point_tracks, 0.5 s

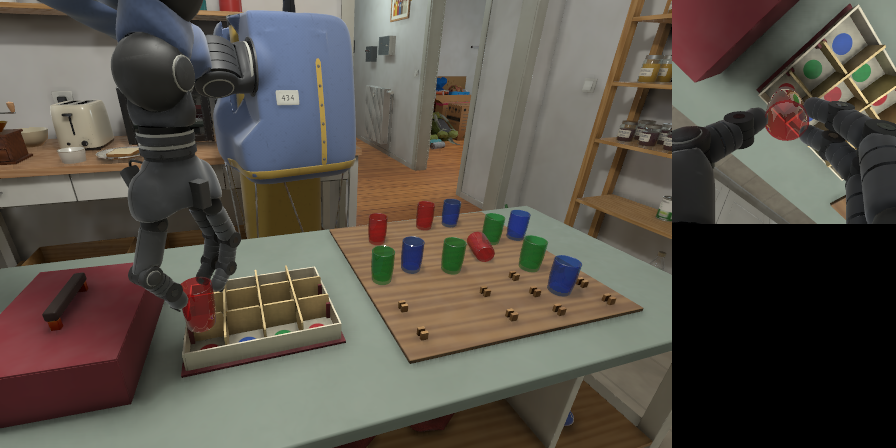R -192 82 479, -1 91 41, 47 -36 80, 33, tips 0 -28 177, 15 28 178, -15 27 178. Base. Camera 404, 1 -91 -42
0: (177.6, 200.5, 0.429)
1: (176.9, 293.5, 0.458)
2: (207.9, 274.1, 0.500)
3: (0.000, -0.028, 0.177)
4: (0.015, 0.028, 0.178)
5: (-0.015, 0.027, 0.178)
base: (0.000, 0.000, 0.000)

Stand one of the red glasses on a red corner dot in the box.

0: (181.9, 212.8, 0.437)
1: (186.1, 300.6, 0.472)
2: (207.8, 286.4, 0.502)
3: (0.000, -0.021, 0.175)
4: (0.015, 0.021, 0.176)
5: (-0.015, 0.022, 0.177)
